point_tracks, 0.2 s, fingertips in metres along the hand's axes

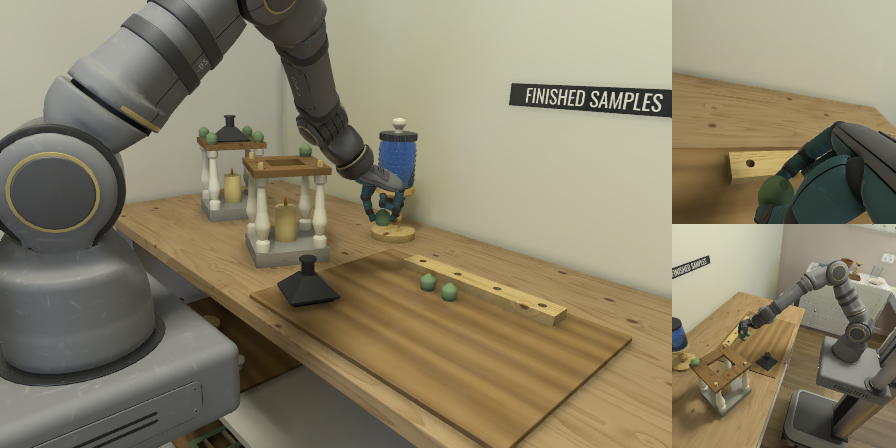R 83 -14 886, -1 80 60, 100 2 -1, 12, tips 12 23 104, 13 57 105, 6 38 52. Base. Camera 1199, 2 -95 -30
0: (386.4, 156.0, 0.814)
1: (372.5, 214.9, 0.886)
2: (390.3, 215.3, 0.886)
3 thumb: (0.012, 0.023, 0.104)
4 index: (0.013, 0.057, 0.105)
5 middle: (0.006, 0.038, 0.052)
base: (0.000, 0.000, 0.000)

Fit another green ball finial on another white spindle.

0: (359.5, 119.5, 0.826)
1: (350.9, 180.7, 0.898)
2: (361.9, 181.0, 0.898)
3 thumb: (0.013, 0.033, 0.101)
4 index: (0.014, 0.047, 0.103)
